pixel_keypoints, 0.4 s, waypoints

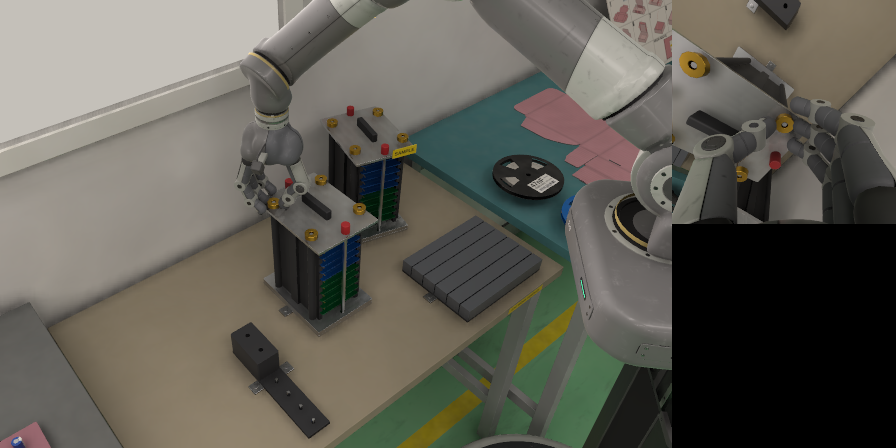R -121 -53 1270, -4 74 67, -96 -21 17, 21, tips 0 -22 175, 30 16 176, 0 22 178, -30 16 176. Base. Camera 1826, 1 -75 -66

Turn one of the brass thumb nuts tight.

R434384497439465494435452502t500509497i500500500m500491497r500500500 B500500500
